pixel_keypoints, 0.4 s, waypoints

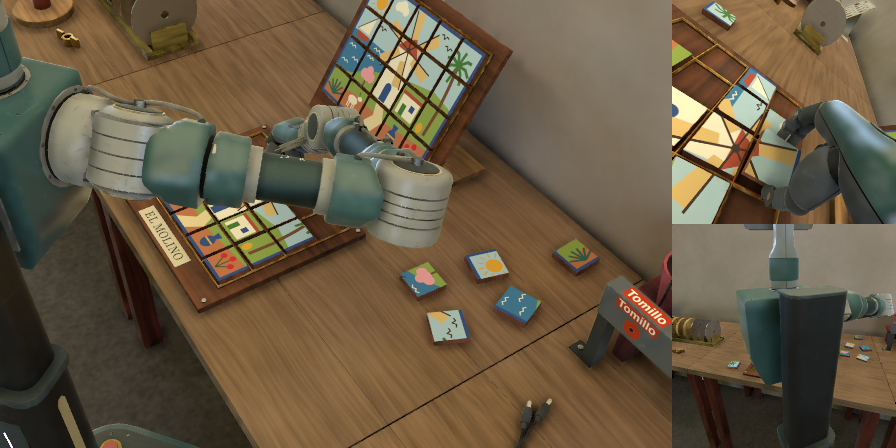R -89 -102 1480, -9 61 79, -52 -70 48, 53, tips 15 12 124, 23 80 125, 6 80 125, -10 42 56, -22 42 51. Base. Camera 1848, 1 -71 -71

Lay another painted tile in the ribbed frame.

R456349501460434503444403498t500513499i500494499m500493499r500500500l500500500 B500500500
